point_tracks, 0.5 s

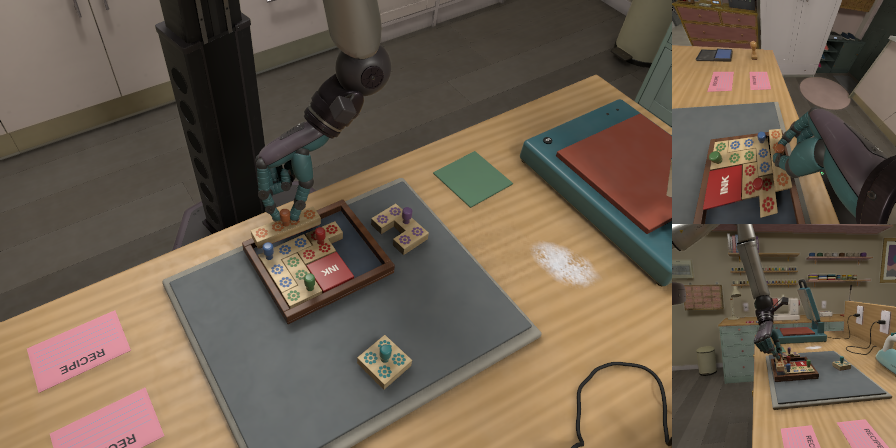R -76 -18 894, 0 93 37, -100 0 1, 4, tips 16 34 124, 16 59 125, 6 45 62, -10 42 56, -22 42 51. Camera 767, 0 -64 -77
0: (281.0, 131.2, 0.849)
1: (291.8, 210.9, 0.894)
2: (275.9, 210.8, 0.894)
3: (0.016, 0.034, 0.124)
4: (0.016, 0.059, 0.125)
5: (0.006, 0.045, 0.062)
6: (-0.010, 0.042, 0.056)
7: (-0.022, 0.042, 0.051)

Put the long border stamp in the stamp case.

0: (279.6, 133.4, 0.853)
1: (291.1, 212.3, 0.898)
2: (277.6, 212.7, 0.898)
3: (0.016, 0.043, 0.121)
4: (0.017, 0.050, 0.122)
5: (0.006, 0.045, 0.063)
6: (-0.010, 0.041, 0.057)
